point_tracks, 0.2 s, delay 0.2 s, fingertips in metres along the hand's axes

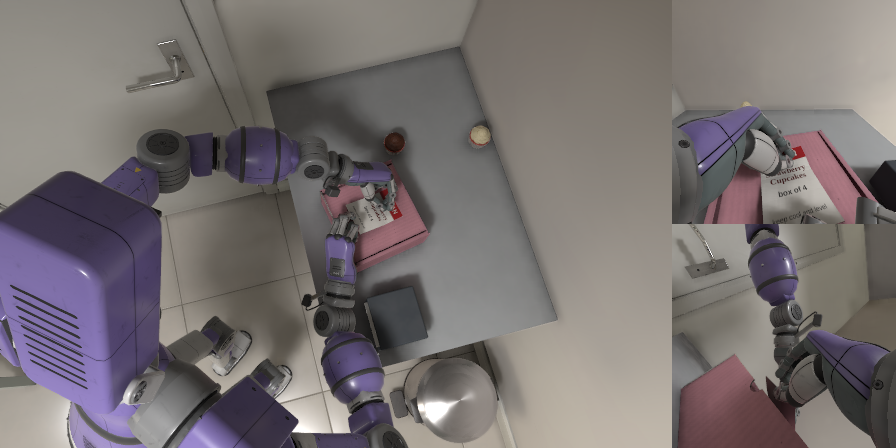R 30 -4 1166, 36 -71 61, -21 -70 -68, 12, tips 15 33 124, 23 60 125, 6 59 125, -10 41 61. L 113 -43 1190, 33 67 67, -88 47 -4, 0, tips 16 -42 124, 24 -52 125, 6 -48 123, -10 -41 60. Base. Camera 1250, 0 -25 -97
0: (329.1, 261.3, 1.092)
1: (350.0, 226.0, 1.177)
2: (347.2, 216.0, 1.155)
3 thumb: (0.015, 0.033, 0.124)
4 index: (0.023, 0.060, 0.125)
5 middle: (0.006, 0.059, 0.125)
6 ring: (-0.010, 0.041, 0.061)
10: (369.6, 164.8, 1.110)
11: (380.6, 206.0, 1.190)
12: (388.3, 201.9, 1.191)
13 thumb: (0.016, -0.042, 0.124)
14 index: (0.024, -0.052, 0.125)
15 middle: (0.006, -0.048, 0.123)
16 ring: (-0.010, -0.041, 0.060)
base: (0.000, 0.000, 0.000)

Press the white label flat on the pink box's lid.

0: (328.6, 261.8, 1.092)
1: (349.5, 226.4, 1.176)
2: (346.8, 216.4, 1.154)
3 thumb: (0.016, 0.033, 0.124)
4 index: (0.023, 0.060, 0.126)
5 middle: (0.006, 0.060, 0.125)
6 ring: (-0.010, 0.040, 0.066)
10: (369.0, 165.3, 1.116)
11: (379.5, 206.3, 1.196)
12: (387.2, 202.2, 1.197)
13 thumb: (0.016, -0.046, 0.123)
14 index: (0.023, -0.050, 0.125)
15 middle: (0.006, -0.049, 0.125)
